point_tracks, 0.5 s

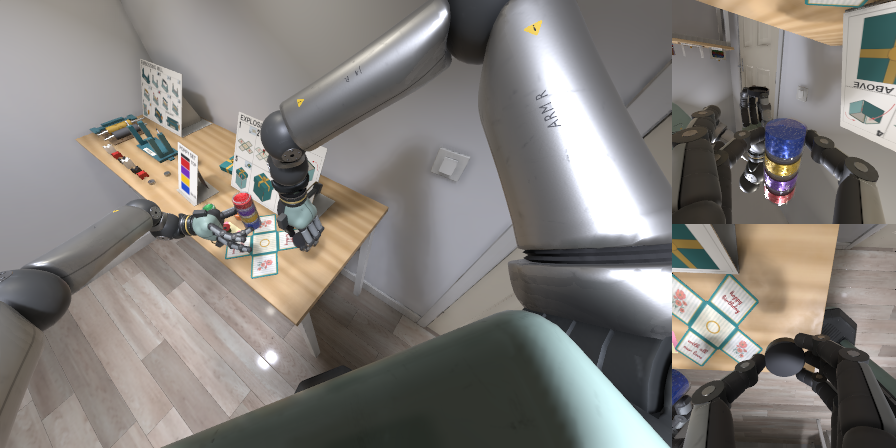R -95 35 603, -2 63 78, 87 39 -30, 42, tips 0 -29 144, 23 21 146, 0 30 147, -23 21 145. L -245 -6 633, 100 -6 1, -5 -77 64, 40, tips 0 31 144, 23 -78 145, 0 -27 146, -23 -78 145. Base. Camera 655, 0 -63 -78
0: (294.4, 205.5, 0.510)
1: (290.5, 231.5, 0.613)
2: (309.4, 241.0, 0.594)
3: (0.000, -0.029, 0.144)
4: (0.023, 0.021, 0.146)
5: (0.000, 0.030, 0.147)
6: (-0.023, 0.021, 0.145)
10: (205.9, 223.4, 0.632)
11: (250.5, 213.2, 0.653)
12: (246.3, 229.3, 0.614)
13: (0.000, 0.031, 0.144)
14: (0.023, -0.078, 0.145)
15: (0.000, -0.027, 0.146)
16: (-0.023, -0.078, 0.145)
base: (0.000, 0.000, 0.000)

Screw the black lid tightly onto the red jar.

0: (264.7, 163.6, 0.450)
1: (266.6, 208.6, 0.535)
2: (285.2, 201.8, 0.550)
3: (0.000, -0.016, 0.141)
4: (0.023, 0.016, 0.144)
5: (0.000, 0.015, 0.144)
6: (-0.023, 0.017, 0.144)
10: (205.8, 223.4, 0.632)
11: (250.0, 215.0, 0.647)
12: (246.9, 227.1, 0.619)
13: (0.000, -0.002, 0.131)
15: (0.000, 0.022, 0.119)
16: (-0.023, -0.079, 0.145)
